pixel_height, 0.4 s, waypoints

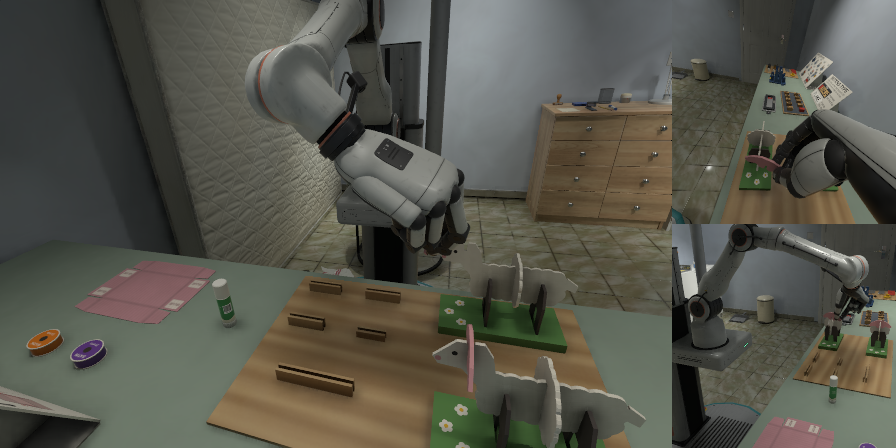R 124 251 455, 25 92 29, 80 -3 -60, 0, tips 22 56 176, 34 75 177, 9 75 177, -14 61 79, -31 59 72. Base. Camera 442, -3 43 90, 100 7 0

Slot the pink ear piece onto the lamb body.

R465225207500462498500t503523491i497488495m499488494r500500499l501500501 B500500500
